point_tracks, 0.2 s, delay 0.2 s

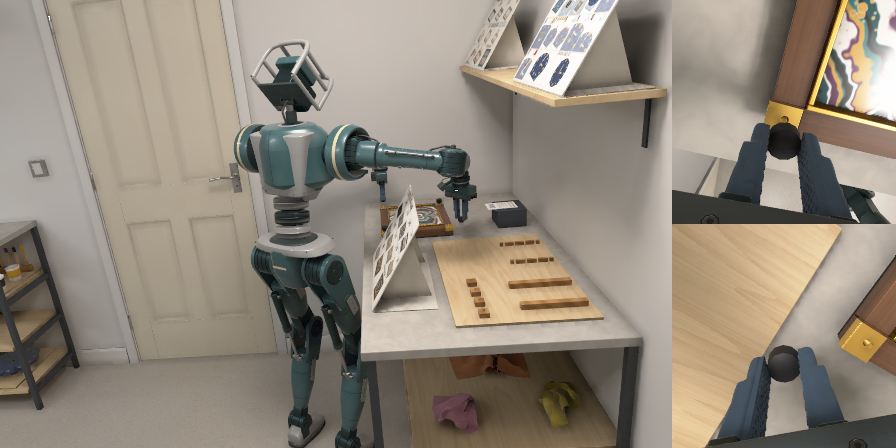R 467 -30 1972, 10 94 33, -65 -19 74, 23. L 209 -122 2350, 11 94 33, -4 34 -94, 23. Base. Camera 770, -11 -94 -33
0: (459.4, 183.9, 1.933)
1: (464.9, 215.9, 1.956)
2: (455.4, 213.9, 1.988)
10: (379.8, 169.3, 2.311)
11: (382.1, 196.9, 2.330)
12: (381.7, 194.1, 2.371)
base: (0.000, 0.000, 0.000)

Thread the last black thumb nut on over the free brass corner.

0: (445.9, 182.0, 2.004)
1: (451.0, 212.2, 2.036)
2: (442.5, 211.7, 2.051)
10: (379.8, 169.2, 2.311)
11: (382.1, 196.5, 2.335)
12: (381.7, 194.4, 2.366)
